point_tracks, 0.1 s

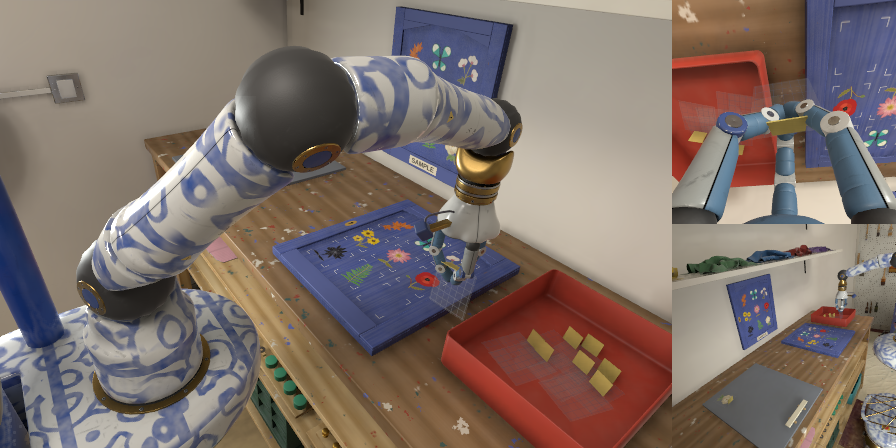R 194 84 708, -4 84 55, 0 -55 84, 0, tips 0 -5 145, 7 2 146, -6 5 146. Base. Camera 593, 3 -85 -53
0: (469.6, 211.6, 0.643)
1: (456.0, 278.4, 0.700)
2: (453.1, 270.4, 0.717)
3: (0.000, -0.005, 0.145)
4: (0.007, 0.002, 0.146)
5: (-0.006, 0.005, 0.146)
base: (0.000, 0.000, 0.000)

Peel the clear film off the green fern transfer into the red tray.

0: (504.1, 226.3, 0.612)
1: (489.5, 299.9, 0.660)
2: (481.8, 282.0, 0.695)
3: (0.000, 0.014, 0.133)
4: (-0.018, -0.011, 0.127)
5: (0.019, -0.012, 0.124)
